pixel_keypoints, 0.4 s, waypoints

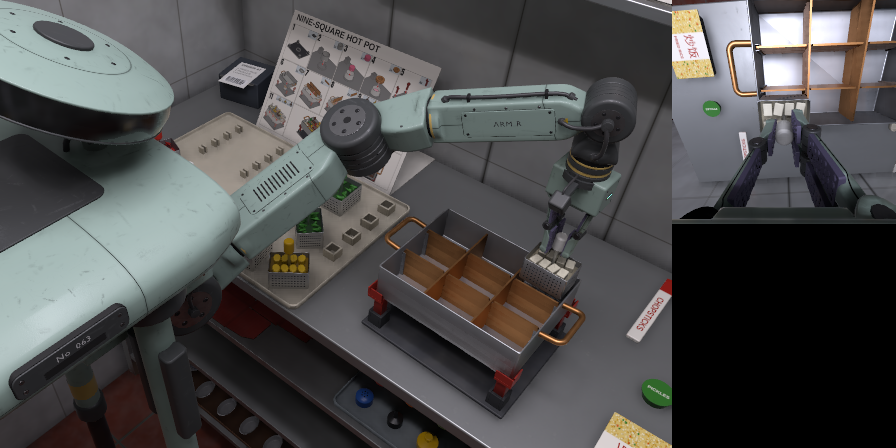R 358 29 1051, -4 74 67, -73 -48 49, 18. Base. Camera 945, 4 -75 -66

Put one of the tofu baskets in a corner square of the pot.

R734475533722564532705550528 B500500500
